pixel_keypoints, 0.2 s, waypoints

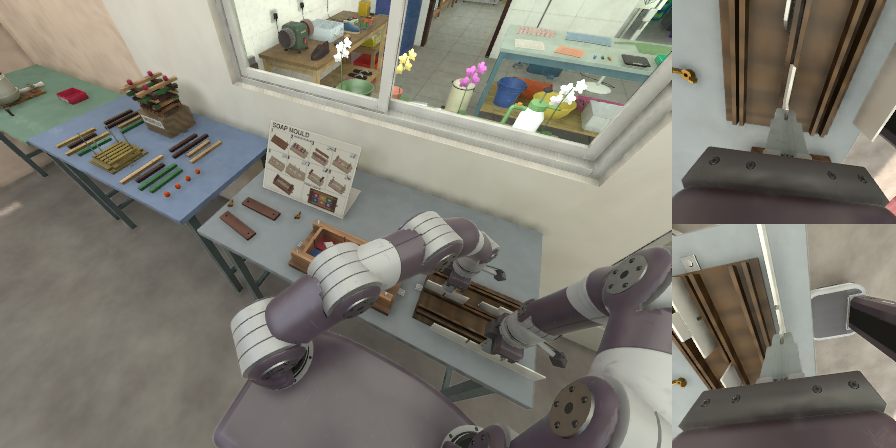R 409 330 688, 0 63 78, -47 69 -55, 3. L 356 198 808, 0 62 78, -48 69 -54, 3. Base. Camera 836, 0 -62 -78

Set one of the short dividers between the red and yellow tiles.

R671654496648671494647678501 L627548464611582472612577465 B500499501
